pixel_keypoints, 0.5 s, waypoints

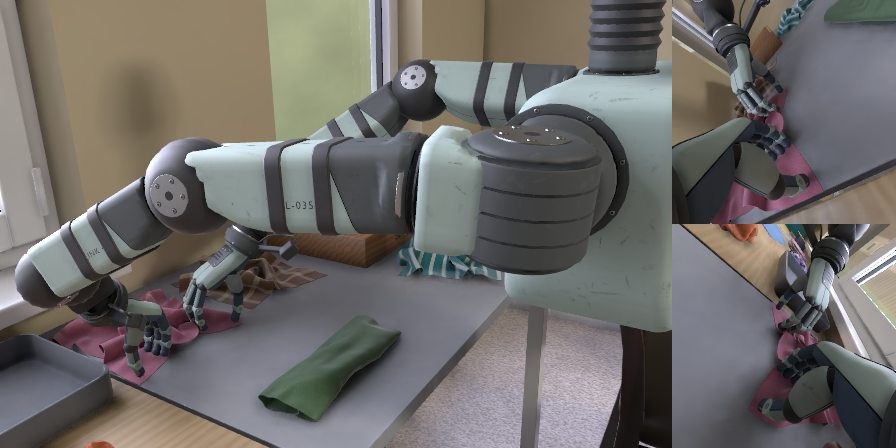R -187 151 1009, 0 95 32, -87 16 -46, 40, tips 13 13 104, 18 66 105, 3 66 105, -10 66 102. L -265 193 904, 6 93 36, -33 36 -87, 39, tips 13 -14 104, 18 -66 105, 3 -66 105, -11 -66 102. Base. Camera 1223, -4 -94 -33

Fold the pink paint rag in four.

R379542502t500501500i500500500m500500500r500501500 L301594503302725500329688505t500500500i500501500m500500500r500501500 B500500500
